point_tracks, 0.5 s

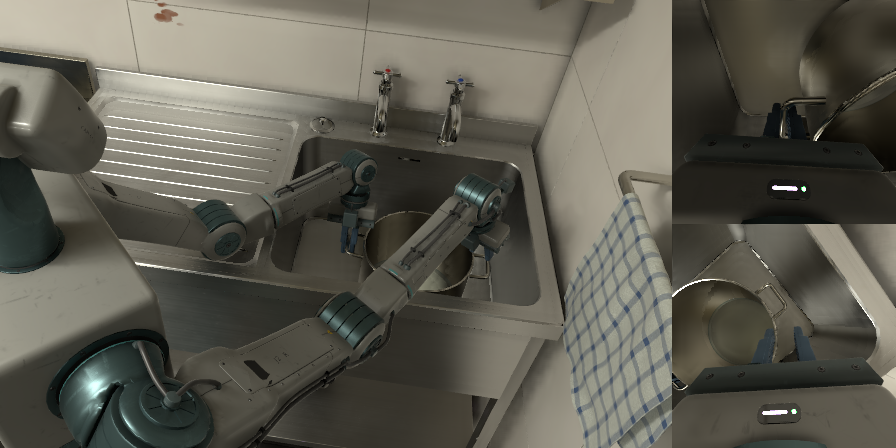R 312 56 1268, 24 52 82, 74 45 -50, 28. L 29 58 1435, -10 89 45, 98 16 -10, 10. Camera 1197, 7 -72 -69
0: (478.0, 220.2, 1.169)
1: (470.9, 244.1, 1.280)
2: (490.1, 254.7, 1.256)
10: (352.7, 202.0, 1.381)
11: (353.0, 247.7, 1.433)
12: (341.0, 245.7, 1.436)

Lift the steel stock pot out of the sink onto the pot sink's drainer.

0: (477.8, 220.1, 1.169)
1: (470.8, 243.9, 1.280)
2: (490.0, 254.5, 1.256)
10: (353.2, 186.7, 1.413)
11: (355.5, 228.7, 1.478)
12: (348.3, 226.6, 1.485)
